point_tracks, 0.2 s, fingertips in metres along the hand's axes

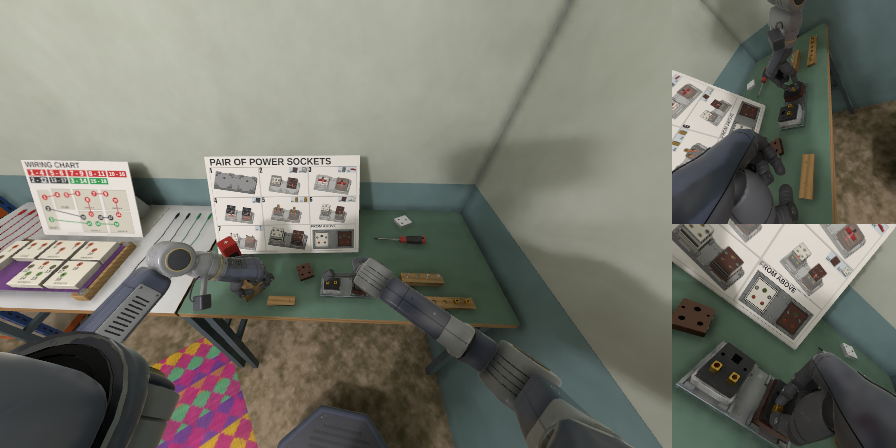R 69 187 721, -1 71 70, 3 -70 71, 1, tips 15 34 125, 16 56 126, 7 44 71, -10 41 63, -22 39 57. L -217 183 615, 0 71 70, -86 35 -36, 4, tips 17 -33 107, 18 -61 108, 6 -43 74, -10 -40 66, -21 -39 60. Base. Camera 694, 0 -71 -70
0: (359.7, 258.6, 0.637)
1: (356.7, 284.0, 0.714)
2: (356.4, 278.3, 0.729)
3 thumb: (0.015, 0.034, 0.125)
4 index: (0.016, 0.056, 0.126)
5 middle: (0.007, 0.044, 0.071)
6 ring: (-0.010, 0.041, 0.063)
7 little: (-0.022, 0.039, 0.057)
10: (243.7, 264.1, 0.531)
11: (251.8, 291.6, 0.611)
12: (260.4, 287.6, 0.620)
13 thumb: (0.017, -0.033, 0.107)
14 index: (0.018, -0.061, 0.108)
15 middle: (0.006, -0.043, 0.074)
16 ring: (-0.010, -0.040, 0.066)
17 little: (-0.021, -0.039, 0.060)
base: (0.000, 0.000, 0.000)

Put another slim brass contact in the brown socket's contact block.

0: (359.7, 258.8, 0.638)
1: (356.8, 284.1, 0.715)
2: (356.5, 278.6, 0.729)
6 ring: (-0.010, 0.041, 0.062)
10: (243.8, 264.0, 0.531)
11: (251.8, 291.5, 0.611)
12: (260.5, 287.4, 0.620)
15 middle: (0.006, -0.044, 0.074)
17 little: (-0.021, -0.039, 0.059)
